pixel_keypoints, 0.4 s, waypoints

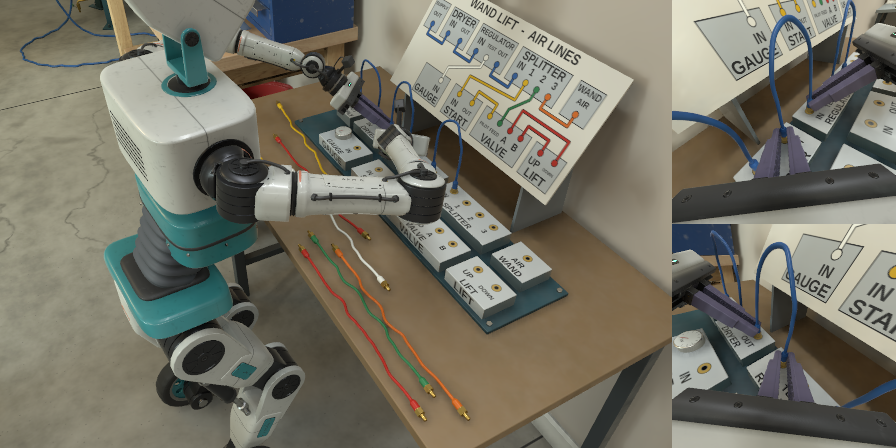R 192 -212 1609, 24 -11 96, 96 20 -22, 12. L 142 -272 1679, 78 58 21, -29 64 -71, 12. Base. Camera 1783, 0 -75 -67

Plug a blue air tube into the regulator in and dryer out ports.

R565390509568391508574393510 L517322510547368514549362509 B500500500
